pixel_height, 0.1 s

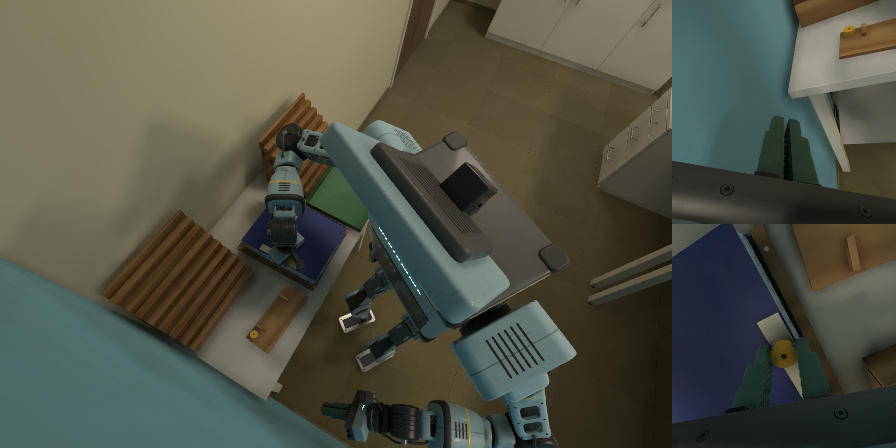R -98 1043 430, 0 100 0, -68 0 -73, 24. L 36 1007 -10, -89 43 12, 38 57 72, 4. Base. Camera 1126, 5 87 48, 100 -6 0

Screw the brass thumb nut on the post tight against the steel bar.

R288259083500555500492 L326408118500500500503 B500500500
